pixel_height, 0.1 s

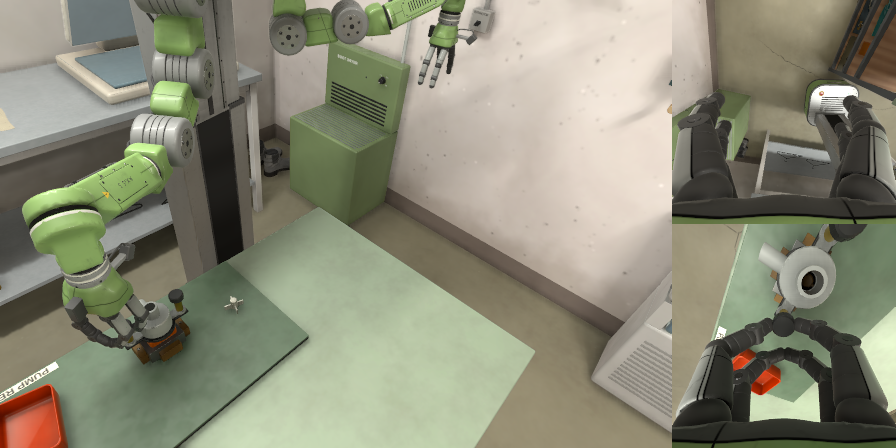R -326 625 405, -1 100 0, 98 1 -21, 19, tips 19 -17 146, 18 17 146, -18 5 141, -18 -5 141. L 344 457 1258, 0 100 0, -52 0 -86, 126, tips 18 74 147, 18 -74 147, -18 -74 147, -18 74 147. Base. Camera 745, 5 65 75, 100 -8 0

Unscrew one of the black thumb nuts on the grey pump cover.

R120332120500447500486t500531484i500458475m500473483r500527483 L435074288 B500500500
